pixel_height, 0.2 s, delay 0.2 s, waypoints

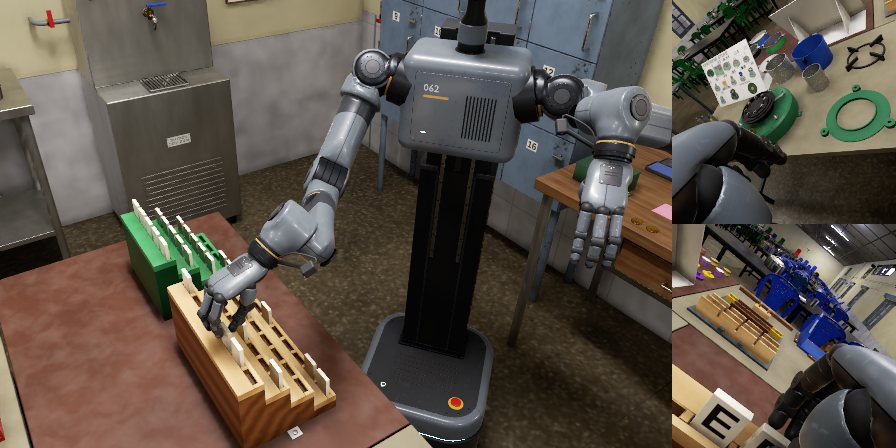R -191 752 779, -22 96 -15, -80 -27 -54, 13, tips 17 32 123, 25 61 124, 6 61 124, -13 40 67. L 429 574 818, 0 100 0, 32 0 95, 96, tips 17 13 122, 29 -106 123, 6 -107 125, -18 -107 121. Camera 954, 1 56 83, 100 -1 0

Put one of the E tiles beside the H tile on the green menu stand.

R225329194500500500488t500505500i500495500m500492500r500500499 L582237380500500500500
